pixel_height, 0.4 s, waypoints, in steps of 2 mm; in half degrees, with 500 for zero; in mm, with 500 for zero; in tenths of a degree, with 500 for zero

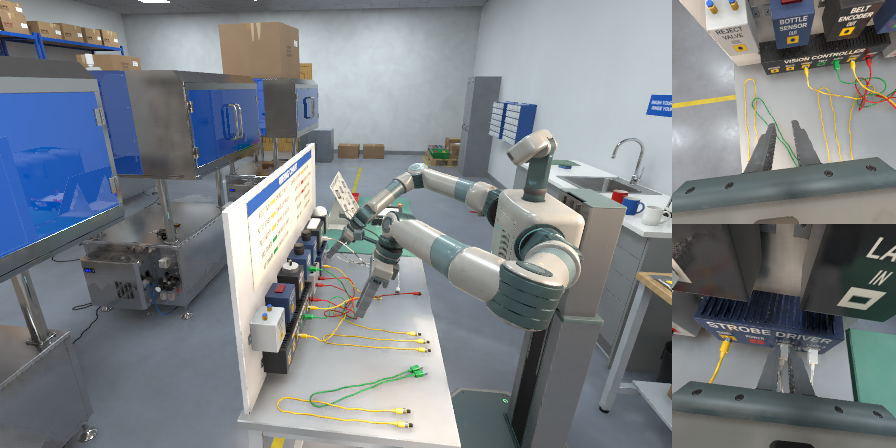R -26 736 1555, -61 79 7, 12 0 99, 15. L 70 565 852, -34 94 4, 12 0 99, 30. Base. Camera 1623, 0 35 94, 100 0 0

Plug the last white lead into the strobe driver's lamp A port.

R329253443501500501515 L360307529500501501500 B500500500
